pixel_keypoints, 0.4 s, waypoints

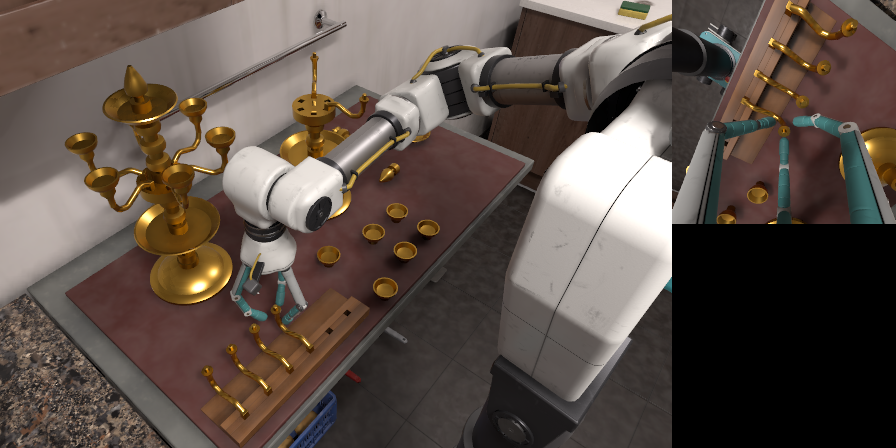R -103 151 866, -1 71 70, -77 -46 45, 31, tips 0 -22 199, 19 11 199, -19 11 199. Base. Camera 791, 1 -71 -70

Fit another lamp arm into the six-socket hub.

R434561500446636506434622494t500512500i490494500m510493500
